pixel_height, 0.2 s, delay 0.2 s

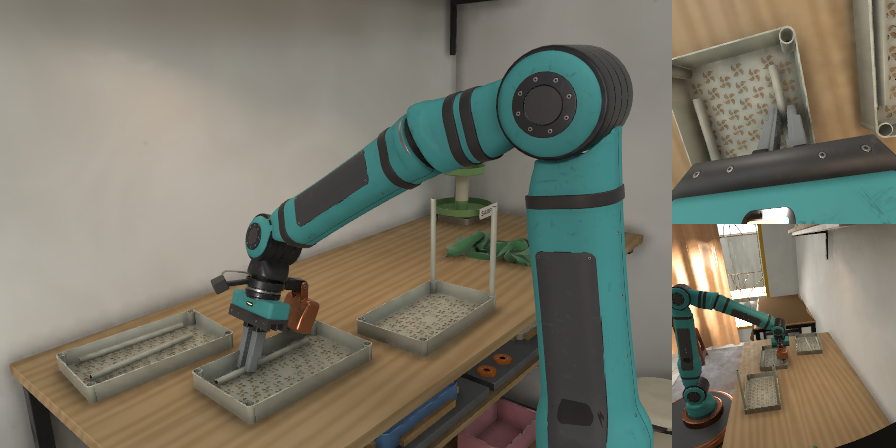R -176 499 929, -25 94 -25, -70 0 71, 11. Base. Camera 518, -1 26 97, 100 4 0

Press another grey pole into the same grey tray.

R246341058501500499489 B500500500
